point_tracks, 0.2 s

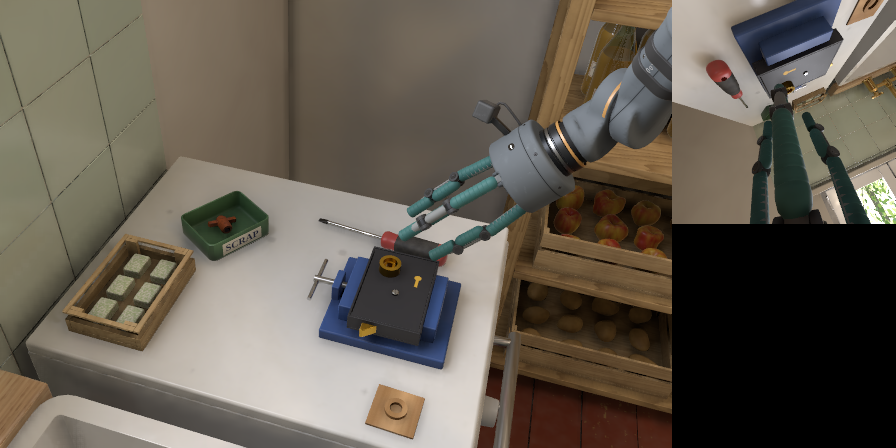R 116 9 905, -74 47 48, 10 78 -62, 62. Camera 714, 4 -75 -66
0: (497.4, 185.2, 0.847)
1: (415.9, 206.5, 0.930)
2: (426.7, 254.5, 0.879)

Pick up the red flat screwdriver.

0: (509.6, 189.6, 0.860)
1: (420.3, 194.7, 0.930)
2: (433.5, 249.7, 0.899)
